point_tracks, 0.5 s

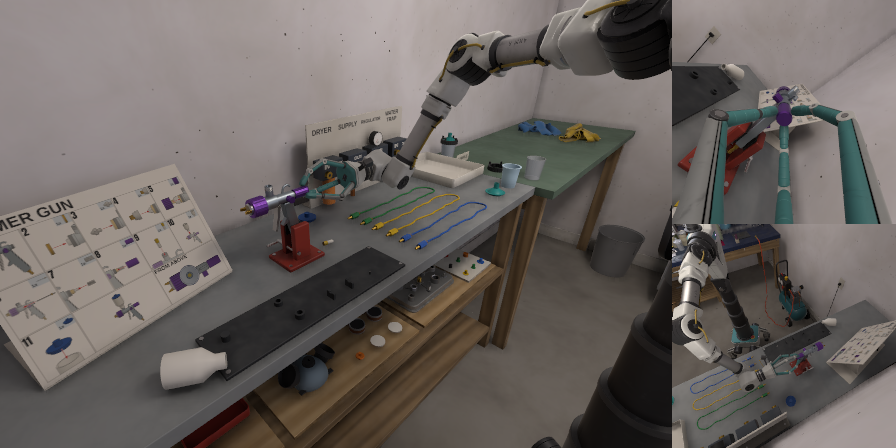R -80 -86 917, -73 32 -60, -64 -63 44, 24, tips 0 -18 198, 16 10 198, -16 9 199. Base. Camera 530, -2 -89 -46
0: (337.7, 178.1, 0.989)
1: (308.8, 194.7, 0.908)
2: (298.7, 184.7, 0.927)
3: (0.000, -0.018, 0.198)
4: (0.016, 0.010, 0.198)
5: (-0.016, 0.009, 0.199)
base: (0.000, 0.000, 0.000)

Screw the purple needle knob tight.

0: (337.5, 178.0, 0.989)
1: (304.0, 197.0, 0.926)
2: (303.2, 182.2, 0.907)
4: (0.016, 0.009, 0.198)
5: (-0.013, 0.009, 0.198)
